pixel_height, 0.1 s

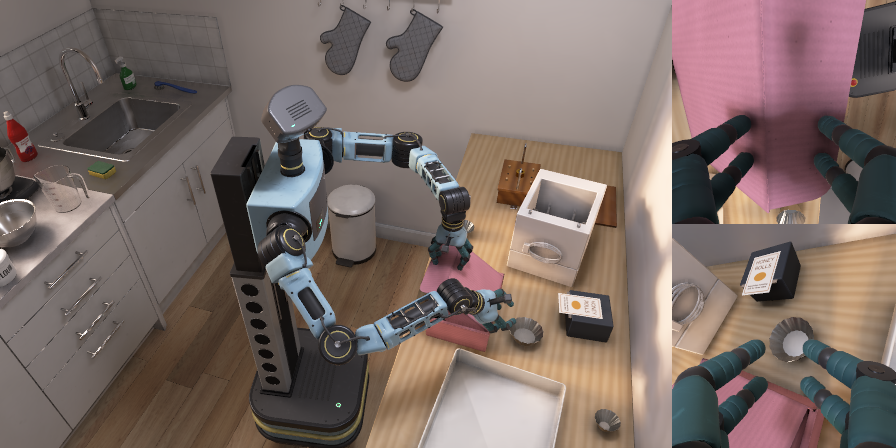R 375 1141 923, 70 66 27, -3 40 -91, 30, tips 19 -23 131, 19 23 130, -19 23 131, -19 -23 131. L 259 1124 1120, 1 100 0, -92 1 39, 55, tips 19 36 131, 19 -35 131, -19 -35 131, -19 36 131. Base. Camera 1306, -4 65 76, 100 7 0

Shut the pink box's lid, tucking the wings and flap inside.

R515299151504503525501i500500500m500500500r500500500 L449259181499500499499t500499500i500500500m500500500r500500500 B500500500
